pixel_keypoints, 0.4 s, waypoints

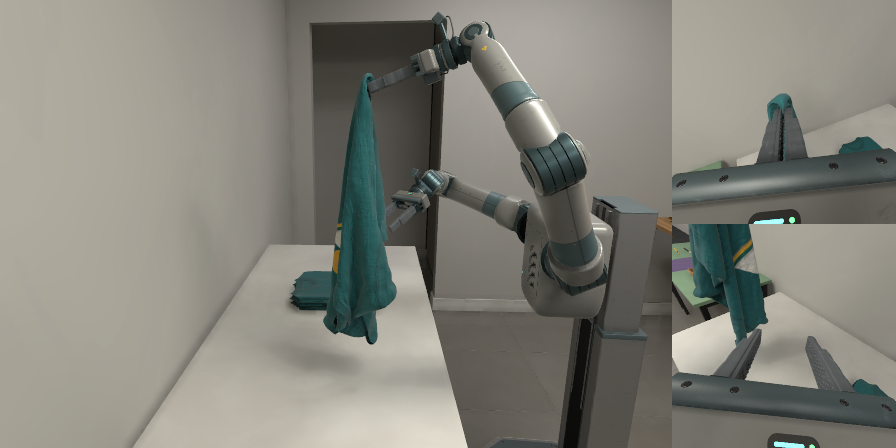R 157 6 1590, -69 59 -42, -61 -16 78, 71. L 93 -338 1189, -87 26 43, 36 -27 89, 4. Base. Camera 819, -1 -96 -27

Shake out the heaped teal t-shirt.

R570472510559503503536494504 L584221489538240486535239492
